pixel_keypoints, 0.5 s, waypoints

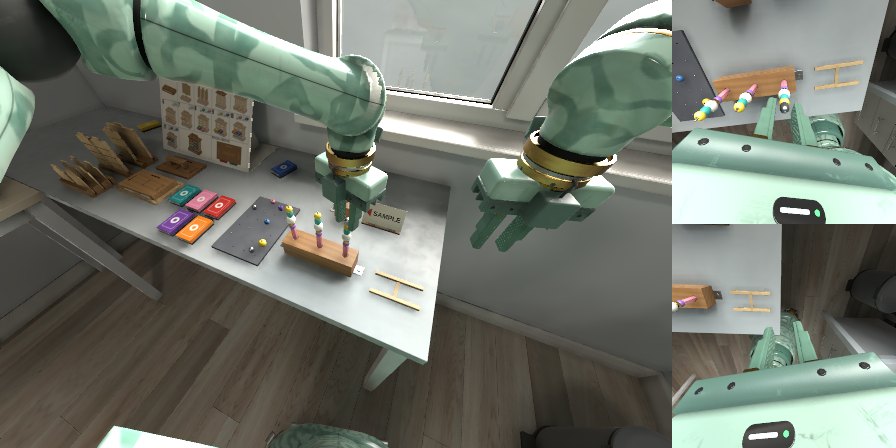R 230 24 332, -1 67 74, 99 11 -9, 26. L 21 -9 424, 0 66 75, 71 52 -47, 22. Base. Camera 475, 0 -67 -74

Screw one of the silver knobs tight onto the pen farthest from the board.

R710421500 L513410500520488532499494468 B500500500
